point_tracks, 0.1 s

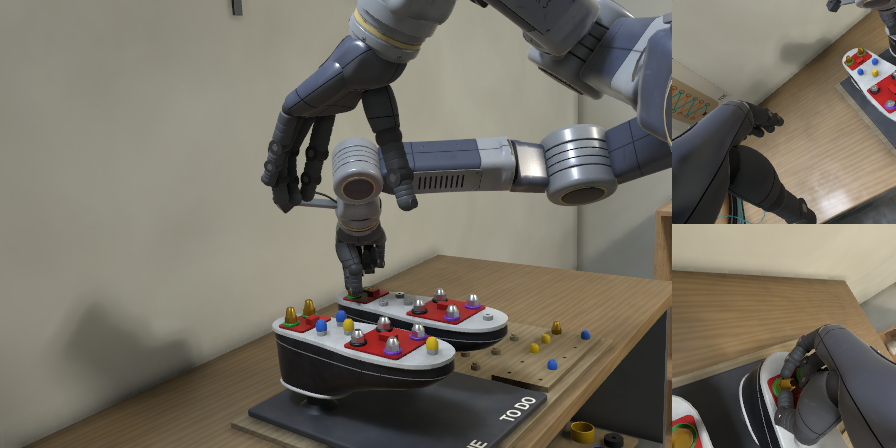R 26 108 1090, 6 98 21, 0 -21 98, 4, tips 12 33 108, 19 58 109, 6 45 63, -10 43 55, -22 42 51. L 13 -27 626, 7 98 20, 77 8 -64, 96, tips 15 12 123, 21 -106 124, 4 -106 125, -13 -107 122, -28 -104 102. Base. Camera 482, -6 -98 -20
0: (346.9, 217.1, 1.065)
1: (351.8, 295.5, 1.078)
2: (351.4, 290.8, 1.102)
3: (0.012, 0.033, 0.108)
4: (0.019, 0.058, 0.109)
5: (0.006, 0.045, 0.063)
6: (-0.010, 0.043, 0.055)
7: (-0.022, 0.042, 0.051)
10: (341.2, 53.4, 0.602)
11: (404.2, 195.7, 0.589)
12: (301.8, 189.0, 0.663)
13: (0.015, 0.012, 0.123)
14: (0.021, -0.106, 0.124)
15: (0.004, -0.106, 0.125)
16: (-0.013, -0.107, 0.122)
17: (-0.028, -0.104, 0.102)
base: (0.000, 0.000, 0.000)

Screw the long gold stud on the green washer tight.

0: (347.3, 217.0, 1.065)
1: (352.2, 295.0, 1.080)
2: (351.9, 291.1, 1.099)
3: (0.015, 0.038, 0.106)
4: (0.020, 0.053, 0.107)
6: (-0.010, 0.044, 0.055)
10: (341.9, 53.2, 0.602)
11: (404.8, 195.6, 0.589)
12: (302.2, 188.8, 0.663)
